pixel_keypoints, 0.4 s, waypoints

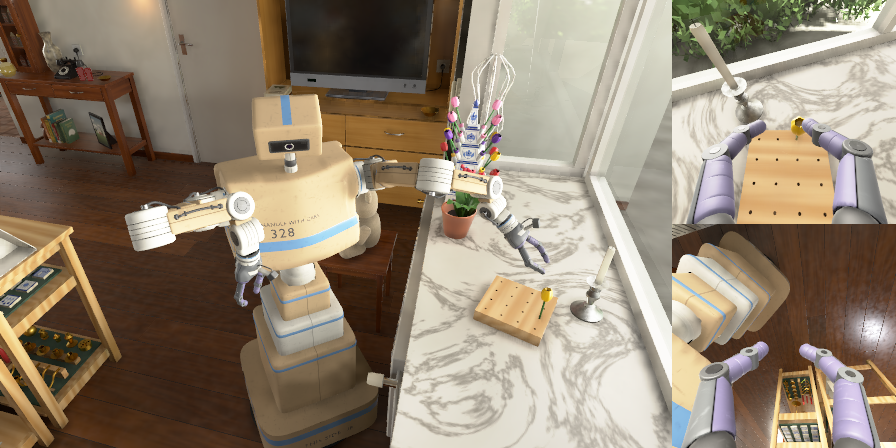R -240 200 1265, -8 75 65, -48 54 -69, 36, tips 0 -27 146, 0 26 147. L 625 121 1357, 67 74 0, -55 49 -68, 42, tips 0 29 146, 0 -29 147. Base. Camera 1110, -2 -83 -56

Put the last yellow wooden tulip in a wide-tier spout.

R412561500419596498409612502t500499500i500500500 L678535499702589497707572497t500500500i500499500 B500500500
